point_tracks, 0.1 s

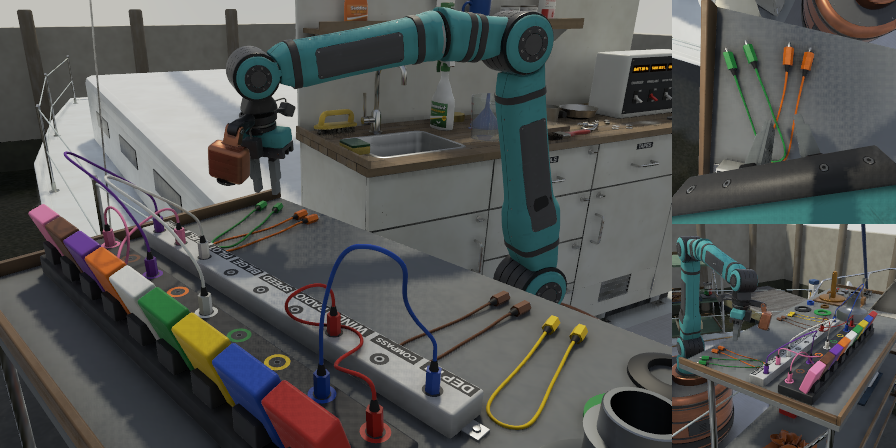R -137 -74 1098, 5 87 49, 93 14 -34, 28. Camera 436, 0 -93 -37
0: (258.7, 127.7, 1.039)
1: (255.1, 184.1, 1.106)
2: (277.0, 186.8, 1.090)

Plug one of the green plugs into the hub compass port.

0: (256.2, 135.4, 1.072)
1: (257.1, 183.1, 1.159)
2: (278.6, 185.4, 1.145)
